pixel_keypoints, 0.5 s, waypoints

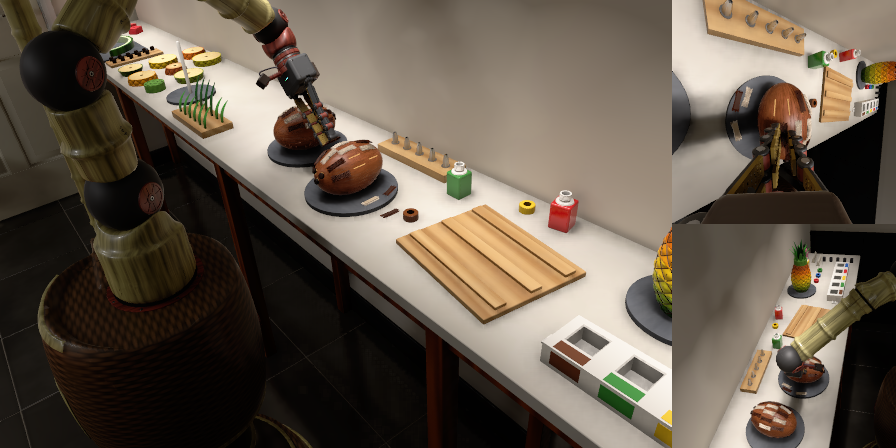R -17 -203 1260, 48 88 -1, 37 -21 -90, 11. Base. Camera 1510, -11 -83 -55

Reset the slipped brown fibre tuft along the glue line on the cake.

R467295497490368496494363501 B500500500
